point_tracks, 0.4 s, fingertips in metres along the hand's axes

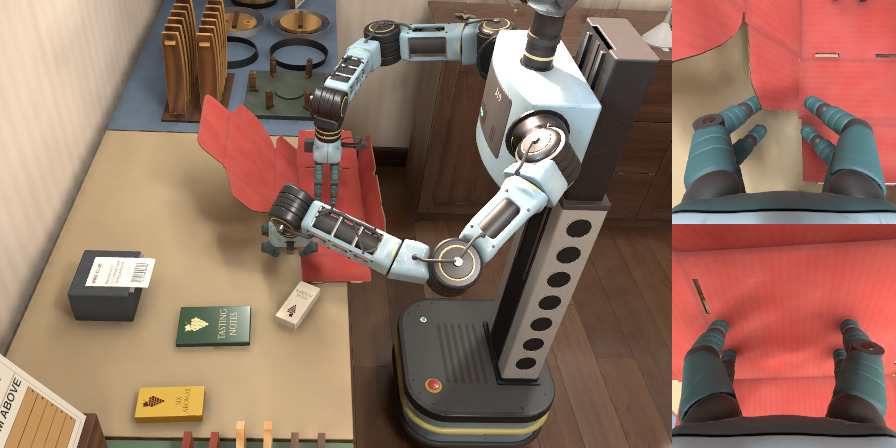R -26 -99 1584, -6 75 66, 2 66 -75, 112, tips 19 -66 131, 19 67 131, -19 67 131, -19 -66 131. L -98 43 1389, -8 32 95, 100 0 8, 40, tips 19 29 131, 19 -28 131, -19 -28 131, -19 28 131. Base. Camera 1803, 5 -75 -66
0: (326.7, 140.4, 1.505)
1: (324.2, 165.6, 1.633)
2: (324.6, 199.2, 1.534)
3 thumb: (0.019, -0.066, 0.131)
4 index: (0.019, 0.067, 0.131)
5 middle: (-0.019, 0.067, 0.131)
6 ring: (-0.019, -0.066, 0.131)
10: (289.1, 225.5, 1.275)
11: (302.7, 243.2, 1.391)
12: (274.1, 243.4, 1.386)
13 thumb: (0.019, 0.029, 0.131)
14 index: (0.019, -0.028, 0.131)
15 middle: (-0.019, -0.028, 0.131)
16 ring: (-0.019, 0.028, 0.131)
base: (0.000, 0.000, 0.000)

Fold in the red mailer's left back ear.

0: (326.4, 142.2, 1.509)
1: (324.2, 168.3, 1.634)
2: (324.4, 199.4, 1.543)
3 thumb: (0.019, -0.065, 0.132)
4 index: (0.019, 0.062, 0.132)
5 middle: (-0.019, 0.062, 0.133)
10: (317.6, 211.7, 1.288)
11: (328.7, 230.3, 1.404)
12: (300.3, 230.5, 1.399)
15 middle: (-0.019, -0.029, 0.131)
